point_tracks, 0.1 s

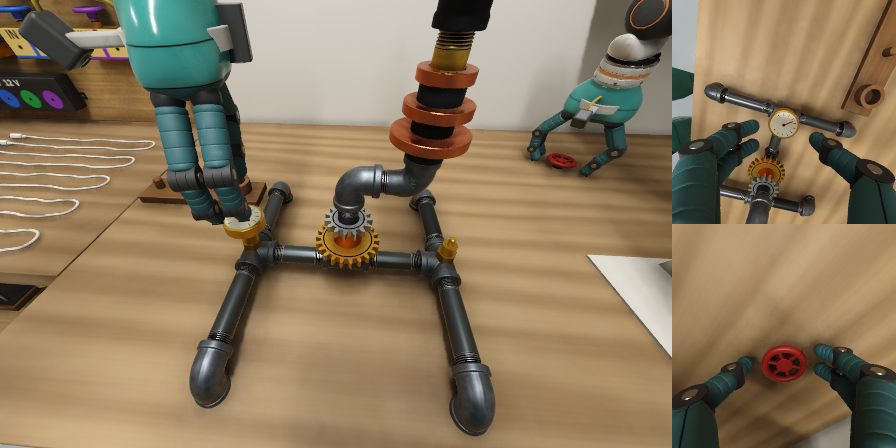R 442 -126 494, 14 62 77, -65 -54 54, 65, tips 0 -42 146, 12 40 146, -12 41 147. L -100 -38 245, 0 72 69, -16 -68 72, 54, tips 0 36 145, 12 -35 147, -12 -35 147. Base. Head -16 44. Camera 270, 0 -72 -69
0: (603.7, 96.6, 0.401)
1: (587.7, 167.5, 0.471)
2: (537.9, 150.0, 0.517)
3: (0.000, -0.042, 0.146)
4: (0.012, 0.040, 0.146)
5: (-0.012, 0.041, 0.147)
10: (177.9, 27.9, 0.162)
11: (236.2, 164.0, 0.271)
12: (225.6, 208.0, 0.218)
13: (0.000, 0.036, 0.145)
14: (0.012, -0.035, 0.147)
15: (-0.012, -0.035, 0.147)
base: (0.000, 0.000, 0.000)
head: (-0.280, 0.766)

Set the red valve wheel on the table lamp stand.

0: (603.8, 95.8, 0.400)
1: (588.3, 167.0, 0.470)
2: (538.0, 149.7, 0.516)
4: (0.012, 0.041, 0.147)
10: (179.0, 28.1, 0.163)
11: (236.7, 163.9, 0.272)
12: (226.2, 207.9, 0.219)
13: (0.000, 0.037, 0.145)
14: (0.012, -0.036, 0.147)
head: (-0.279, 0.766)
